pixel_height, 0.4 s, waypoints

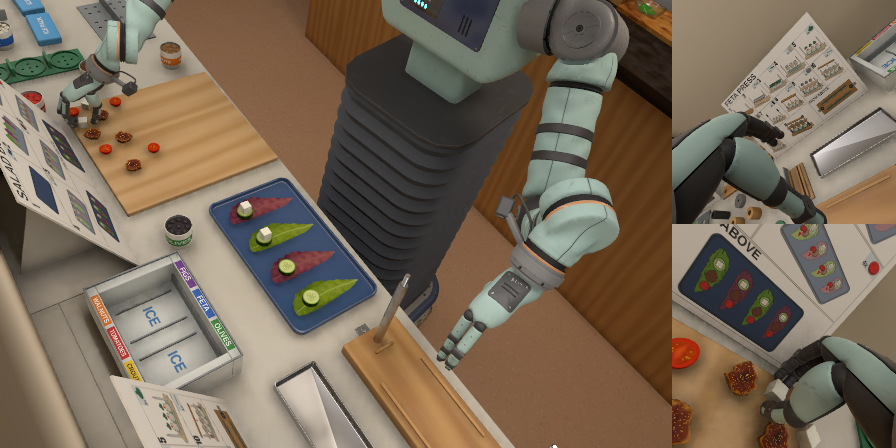R -383 881 940, 0 100 0, -94 0 -34, 25, tips 13 20 104, 17 58 105, 3 58 105. L 282 623 362, 0 100 0, 69 0 73, 81, tips 13 10 103, 18 -89 104, 3 -90 105. Base. Camera 908, 13 76 64, 98 -17 0

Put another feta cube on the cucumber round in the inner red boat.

R082119028500500500487t501505500i500491500m500492500 L467333286500500500500 B501501500
